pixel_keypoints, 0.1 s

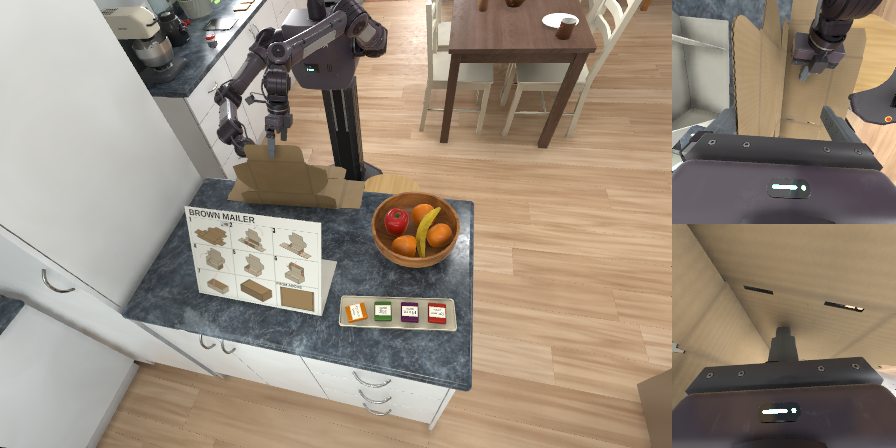R -210 -133 1368, 61 73 30, 22 -53 82, 0. L -194 -263 1175, -10 74 66, 20 -63 75, 110. Base. Camera 1885, -13 -61 -79

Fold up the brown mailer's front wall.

R426416507446453508447449508 L441333499448371499435398499 B500500500
